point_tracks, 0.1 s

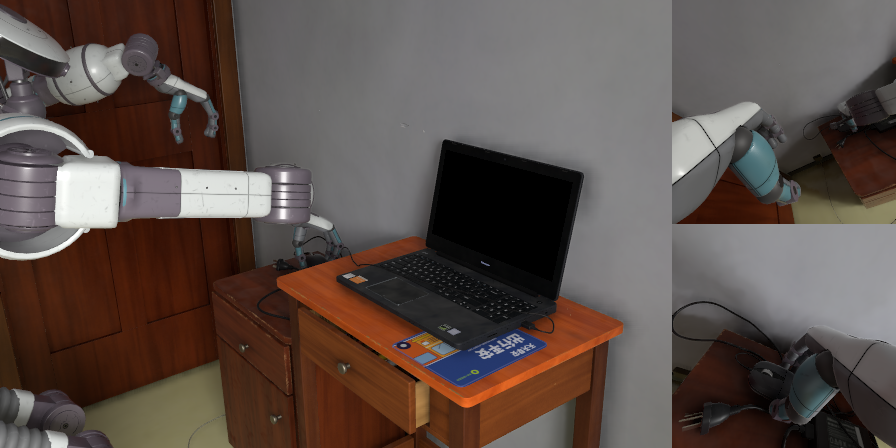R -54 100 2035, 4 94 34, 92 -17 36, 53, tips 21 20 153, 30 94 155, 6 93 154. L -382 -245 1971, 5 94 34, -77 25 -58, 73, tips 22 -11 153, 30 -105 154, 6 -105 154. Camera 825, -5 -94 -34
0: (313.5, 218.2, 1.994)
1: (303.3, 261.1, 2.022)
2: (327.5, 256.3, 2.048)
3: (0.021, 0.020, 0.153)
4: (0.030, 0.094, 0.155)
5: (0.006, 0.093, 0.154)
10: (188.6, 88.2, 1.931)
11: (178.4, 135.8, 1.944)
12: (209.0, 129.5, 1.999)
13: (0.022, -0.011, 0.153)
14: (0.030, -0.105, 0.154)
15: (0.006, -0.105, 0.154)

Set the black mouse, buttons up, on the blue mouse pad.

0: (313.3, 214.4, 1.990)
1: (305.6, 256.9, 2.020)
2: (324.9, 253.2, 2.041)
3: (0.022, 0.039, 0.150)
4: (0.030, 0.082, 0.153)
5: (0.006, 0.086, 0.153)
10: (188.6, 88.2, 1.930)
11: (178.4, 135.8, 1.944)
12: (209.0, 129.5, 1.998)
